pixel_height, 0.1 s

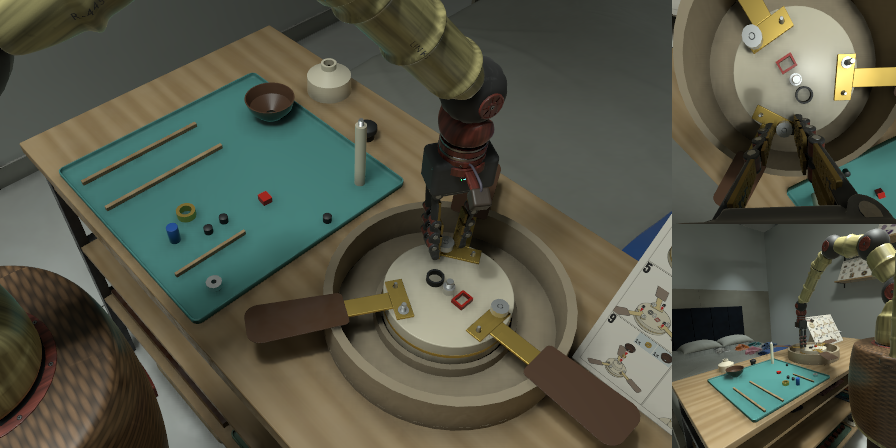R 161 773 668, 0 100 0, -98 0 -22, 32. Base. Camera 868, -1 74 67, 100 1 0

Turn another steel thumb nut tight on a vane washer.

R446237095500500500468 B500500500
